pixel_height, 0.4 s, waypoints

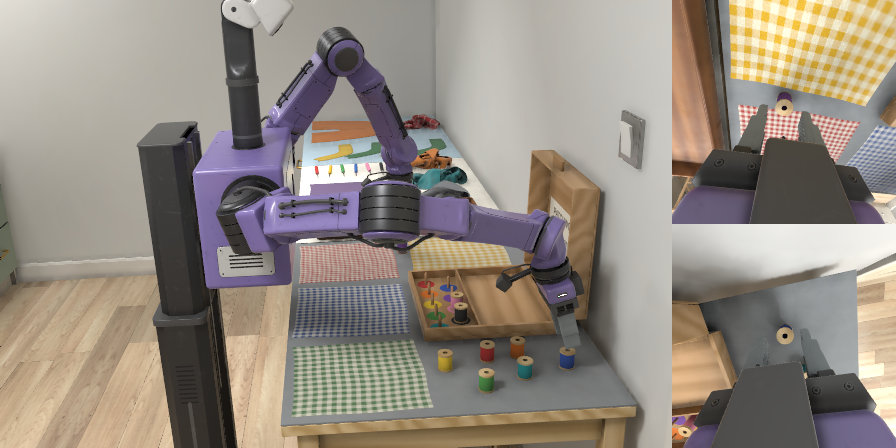R 397 690 1245, 27 96 0, 1 0 -100, 46. L 137 692 1860, 0 100 0, 1 0 -100, 46. Base. Camera 762, -2 34 94, 100 5 0

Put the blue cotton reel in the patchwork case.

R567356022500500500500 L401245019500501500500 B500500500
